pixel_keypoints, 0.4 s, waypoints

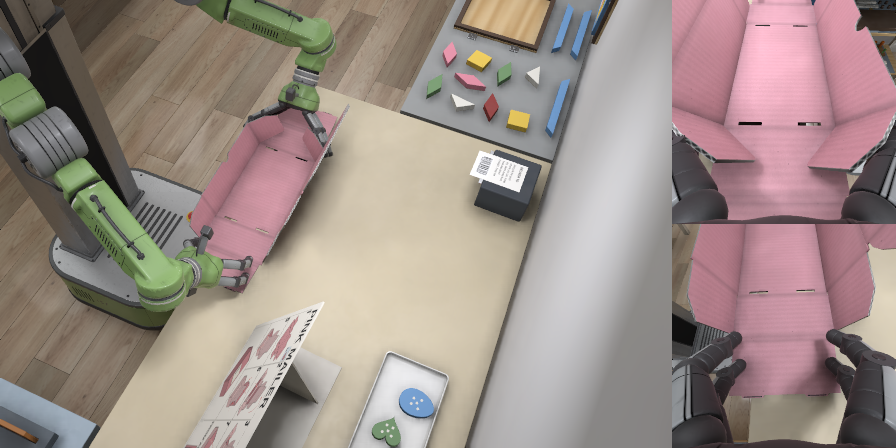R -240 73 1307, 24 -12 96, 92 34 -19, 94, tips 18 -55 147, 18 55 146, -18 58 146, -18 -56 146. L -118 -188 1476, -30 92 25, -92 -35 20, 126, tips 19 101 127, 18 -102 129, -18 -102 129, -18 102 129. Base. Camera 1179, 2 -53 -85

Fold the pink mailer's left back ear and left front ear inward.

R360569510360538510411567510t500500500i500500500m500504500r500504501 L464305486425365494481394494t500500500i500498499m500500500r500500500 B500500500
